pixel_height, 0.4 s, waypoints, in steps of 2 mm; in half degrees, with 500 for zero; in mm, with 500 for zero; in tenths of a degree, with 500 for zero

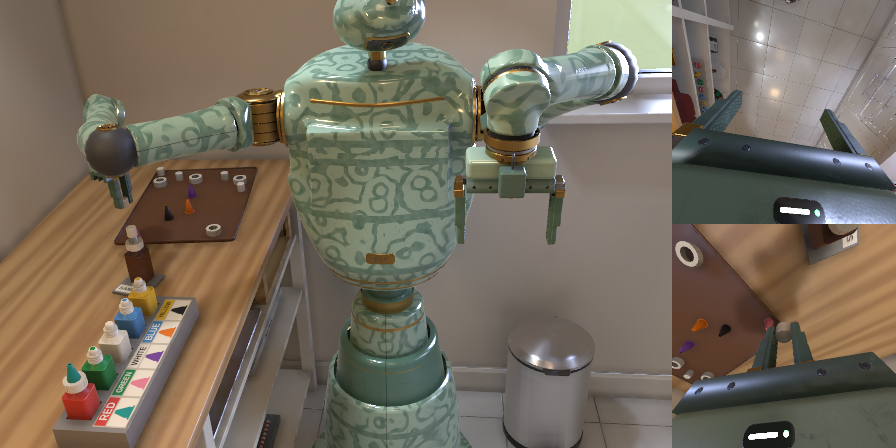R -534 725 1455, -1 100 0, -47 0 -88, 20. L 201 506 849, 0 100 0, 99 0 -12, 110. Base. Camera 1746, -3 49 87, 100 6 0

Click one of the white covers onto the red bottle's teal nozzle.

R109217528499513500481 L505232620500500500500 B500500500
